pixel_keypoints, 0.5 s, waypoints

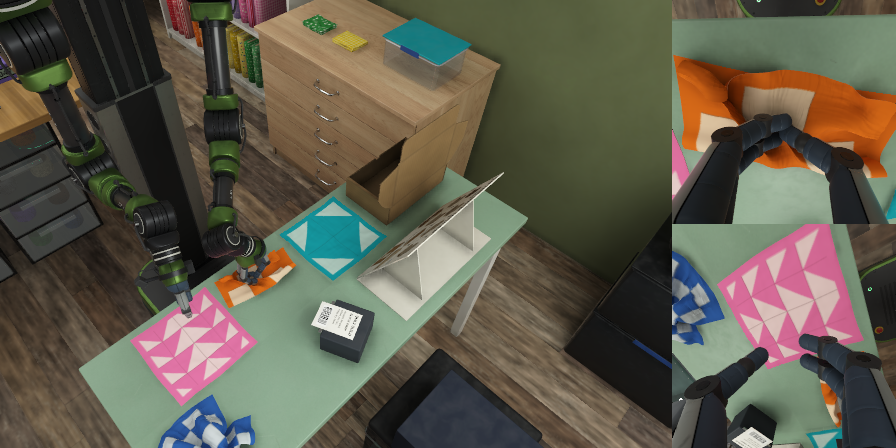R -367 198 1186, 4 75 66, -41 -59 70, 32, tips 0 -25 145, 12 24 147, -12 24 146. L -236 151 1417, -3 64 77, 78 -46 41, 0, tips 0 4 141, 12 -1 142, -12 -8 144. Base. Camera 1204, 2 -64 -77

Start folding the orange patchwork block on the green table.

R337569500352633498348607502t500500500i500500500m500500501 L416526487421564485415569484t500481488i500512493m500520491 B500500500
